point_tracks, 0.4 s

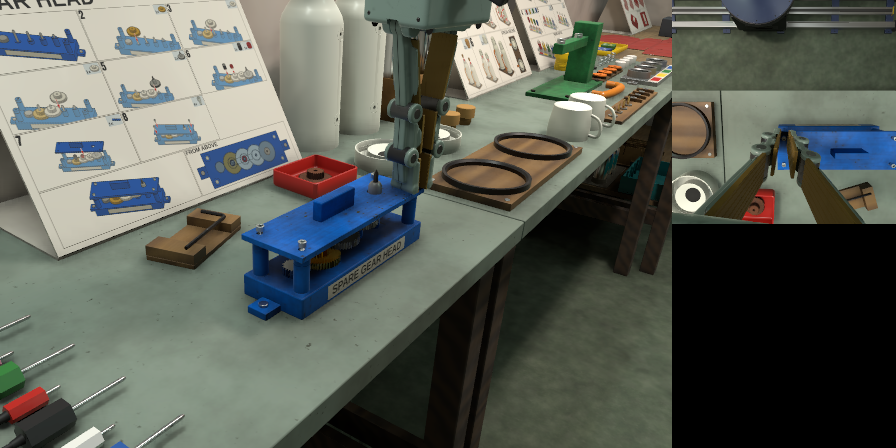R 89 -63 710, -4 91 42, -69 28 -67, 14. Base. Camera 331, 4 -91 -42
0: (422.5, 62.9, 0.659)
1: (420.7, 165.1, 0.721)
2: (403.1, 171.4, 0.699)
base: (0.000, 0.000, 0.000)

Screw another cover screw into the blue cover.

0: (422.5, 62.7, 0.659)
1: (418.9, 165.5, 0.719)
2: (404.9, 170.5, 0.701)
